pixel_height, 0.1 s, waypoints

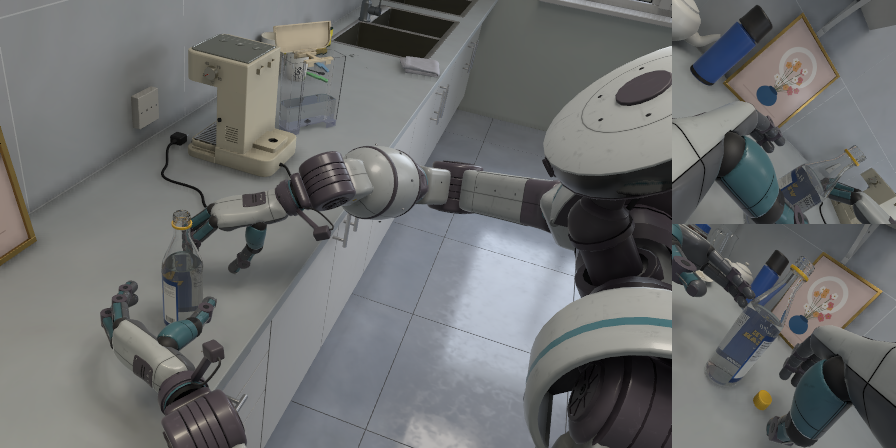R -136 691 898, -36 93 4, -92 -36 -16, 57, tips 21 19 153, 30 97 155, 6 97 154. L -179 643 722, 9 9 99, 100 0 -9, 100, tips 21 2 154, 30 -118 154, 6 -118 154. Camera 768, 7 55 83, 99 -12 0

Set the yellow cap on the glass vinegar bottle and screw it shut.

R210259076500500495497t500503500i500498500m500499500 L167299125500500500499t500500500i500500501m500500500
